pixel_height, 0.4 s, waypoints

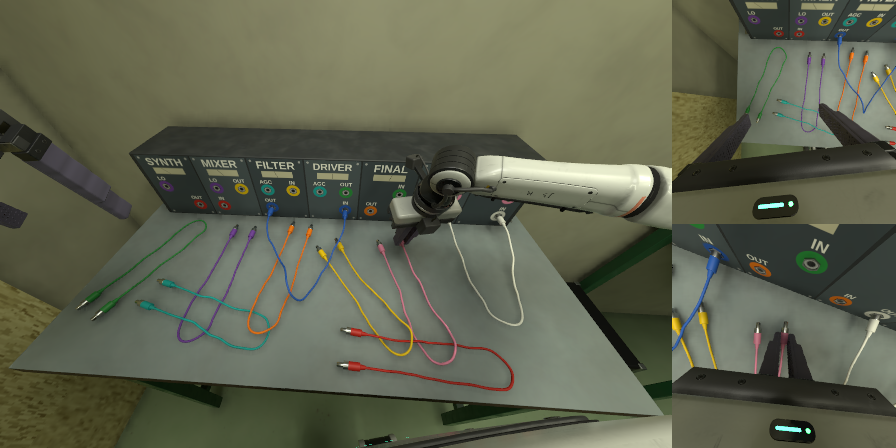R 169 436 379, -4 96 29, 99 0 15, 13. L -376 210 232, -4 96 29, 99 0 13, 128. Base. Head -8 45. Camera 470, 0 71 71, 100 0 0

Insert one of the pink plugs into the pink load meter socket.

R424217114500499500487 L065212260500500500500 B500500500
